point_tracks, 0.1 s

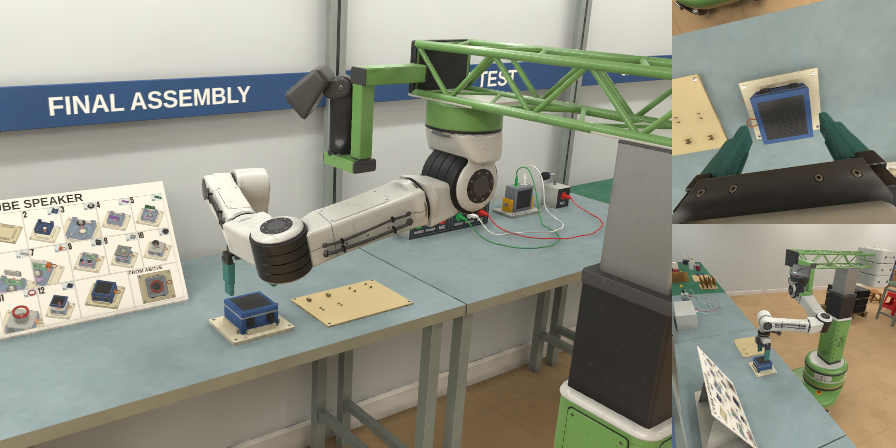R -187 133 1575, -4 95 31, -83 15 -54, 94. Base. Camera 732, 3 -95 -31
0: (250.1, 231.7, 1.537)
1: (272.9, 278.2, 1.605)
2: (226.6, 288.1, 1.544)
base: (0.000, 0.000, 0.000)

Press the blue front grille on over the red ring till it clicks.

0: (253.7, 219.4, 1.514)
1: (276.8, 267.1, 1.582)
2: (229.9, 276.7, 1.521)
